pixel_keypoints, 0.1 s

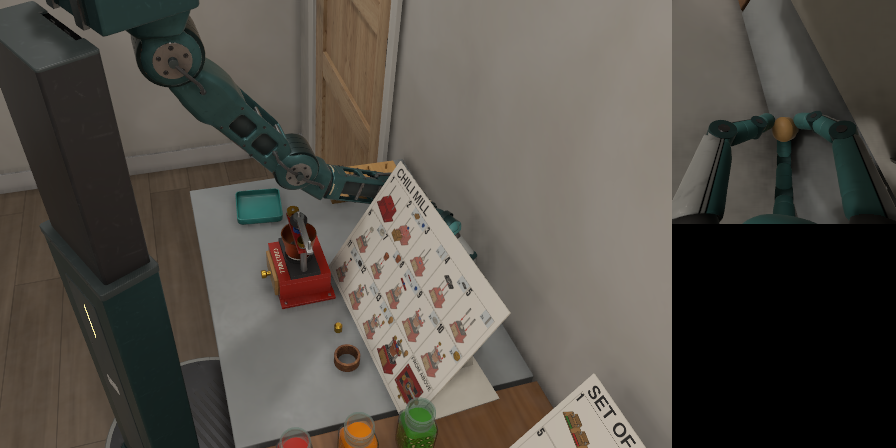R 275 114 1374, 47 87 13, -54 17 82, 25, tips 0 -21 152, 19 11 153, -17 10 152. Base. Camera 1025, 3 -74 -67

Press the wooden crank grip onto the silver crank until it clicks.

R600500501629571505618574496t500510496i487492493m511494495 B500500500
